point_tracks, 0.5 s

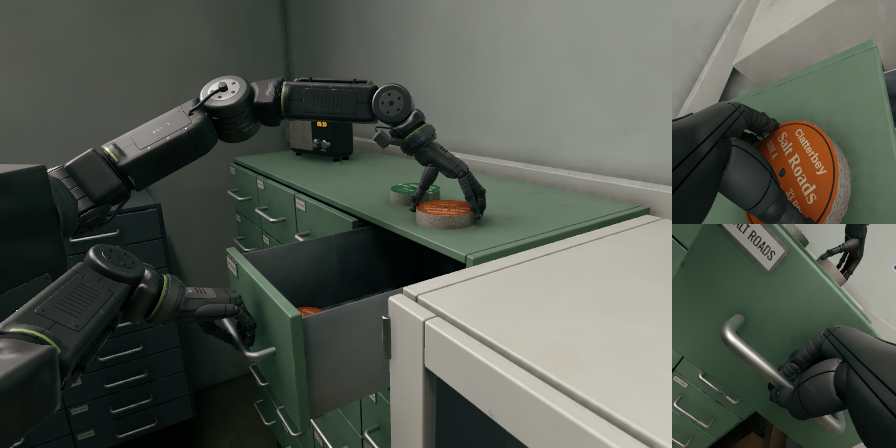R -144 169 669, 32 85 42, 82 -47 33, 0, tips 13 39 103, 18 44 104, 3 39 104, -11 45 101, -23 52 91. L 189 -22 789, 5 95 30, -89 -9 45, 81, tips 13 18 100, 18 -92 103, 3 -91 104, -10 -87 102, -24 -78 90. Camera 414, -5 -95 -30
0: (198.2, 273.2, 0.618)
1: (229.2, 343.8, 0.665)
2: (241.5, 336.0, 0.672)
3: (0.013, 0.039, 0.103)
4: (0.018, 0.044, 0.104)
5: (0.003, 0.039, 0.104)
6: (-0.011, 0.045, 0.101)
7: (-0.023, 0.052, 0.091)
10: (447.0, 139.1, 0.754)
11: (417.2, 207.9, 0.812)
12: (476.1, 212.3, 0.767)
13: (0.013, 0.018, 0.100)
14: (0.018, -0.092, 0.103)
15: (0.003, -0.091, 0.104)
16: (-0.010, -0.087, 0.102)
17: (-0.024, -0.078, 0.090)

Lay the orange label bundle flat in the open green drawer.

0: (196.8, 271.1, 0.617)
1: (228.1, 342.0, 0.664)
2: (240.4, 334.3, 0.670)
3: (0.019, 0.072, 0.080)
4: (0.016, 0.023, 0.092)
5: (0.004, 0.028, 0.097)
6: (-0.010, 0.040, 0.099)
7: (-0.022, 0.048, 0.091)
10: (446.8, 139.7, 0.754)
11: (417.1, 208.3, 0.812)
12: (475.3, 212.9, 0.768)
13: (0.012, -0.006, 0.105)
14: (0.017, -0.078, 0.107)
15: (0.003, -0.084, 0.105)
16: (-0.011, -0.081, 0.103)
17: (-0.024, -0.085, 0.087)
